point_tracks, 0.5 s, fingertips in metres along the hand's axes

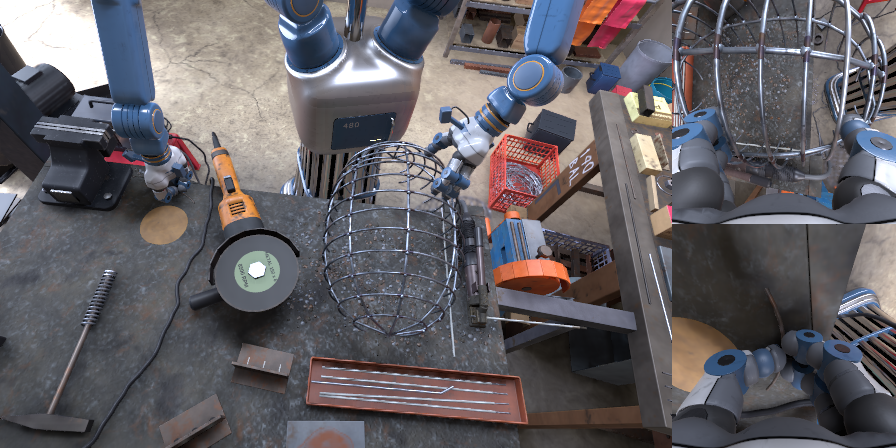R -393 -88 858, -8 50 86, 30 -81 50, 0, tips 0 -10 107, 15 7 111, -15 7 110. L 210 -116 719, -56 56 61, -2 -75 66, 103, tips 0 63 116, 15 -63 118, -15 -62 117. Camera 739, 8 -50 -86
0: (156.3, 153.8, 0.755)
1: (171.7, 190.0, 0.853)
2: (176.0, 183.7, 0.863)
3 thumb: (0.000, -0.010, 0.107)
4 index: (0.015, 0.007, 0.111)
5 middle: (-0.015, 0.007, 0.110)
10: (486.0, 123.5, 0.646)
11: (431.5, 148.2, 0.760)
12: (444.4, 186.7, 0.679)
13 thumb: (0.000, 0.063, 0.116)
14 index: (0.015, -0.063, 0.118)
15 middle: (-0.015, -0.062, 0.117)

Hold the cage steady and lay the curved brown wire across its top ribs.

0: (155.6, 151.4, 0.749)
1: (171.2, 188.1, 0.847)
2: (175.5, 181.8, 0.857)
3 thumb: (0.000, -0.008, 0.105)
4 index: (0.015, 0.005, 0.109)
5 middle: (-0.015, 0.005, 0.110)
10: (486.1, 123.4, 0.646)
11: (432.2, 150.2, 0.755)
12: (443.7, 184.1, 0.683)
13 thumb: (0.000, 0.061, 0.117)
14 index: (0.015, -0.061, 0.118)
15 middle: (-0.015, -0.059, 0.118)
